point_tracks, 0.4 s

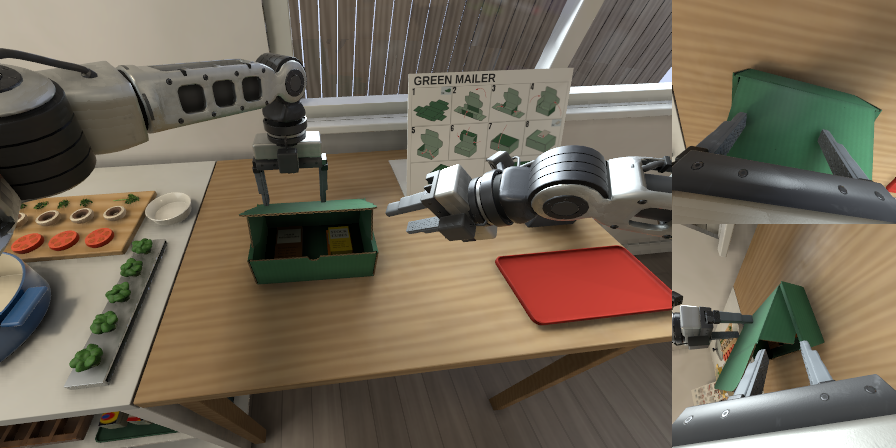R 112 -9 444, -61 15 78, 72 52 46, 45. L -81 -54 532, 0 76 66, 100 -6 7, 100. Base. Head -7 46. Camera 477, 0 -70 -72
0: (477.9, 201.6, 0.351)
1: (391.1, 206.6, 0.430)
2: (415.1, 227.5, 0.459)
10: (286.3, 136.6, 0.453)
11: (324.2, 193.8, 0.536)
12: (262.7, 197.3, 0.528)
base: (0.000, 0.000, 0.000)
head: (-0.119, 0.801)

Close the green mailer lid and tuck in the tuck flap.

0: (484.0, 189.7, 0.374)
1: (393.2, 195.7, 0.420)
2: (408.3, 227.2, 0.449)
10: (286.0, 137.7, 0.455)
11: (324.2, 194.5, 0.537)
12: (262.8, 198.3, 0.529)
